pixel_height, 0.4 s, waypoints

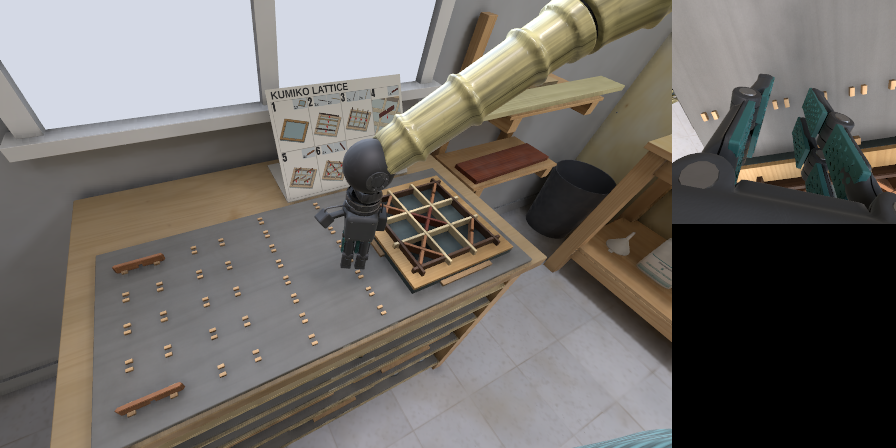R 79 527 419, 1 100 1, 2 -1 100, 30. Base. Camera 621, 6 72 69, 100 -8 0

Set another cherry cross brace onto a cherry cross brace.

R294288094500482501500 B500500500
